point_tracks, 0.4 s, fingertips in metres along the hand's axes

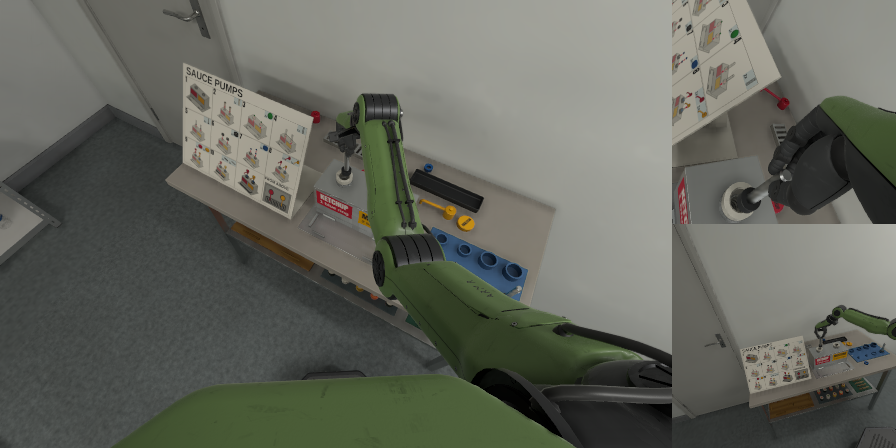R 28 -185 799, 0 50 86, -30 -82 48, 5, tips 16 37 124, 24 56 125, 6 58 125, -10 43 57. Base. Camera 865, 0 -50 -87
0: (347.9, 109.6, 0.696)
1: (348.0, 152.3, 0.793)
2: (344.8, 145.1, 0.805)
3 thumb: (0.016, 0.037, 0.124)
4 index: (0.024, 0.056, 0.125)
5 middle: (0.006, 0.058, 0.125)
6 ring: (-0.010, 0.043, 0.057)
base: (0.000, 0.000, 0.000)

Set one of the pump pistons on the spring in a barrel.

0: (345.1, 112.4, 0.705)
1: (345.2, 153.6, 0.803)
2: (342.7, 147.9, 0.813)
3 thumb: (0.016, 0.043, 0.122)
4 index: (0.023, 0.053, 0.124)
5 middle: (0.006, 0.054, 0.123)
6 ring: (-0.010, 0.043, 0.056)
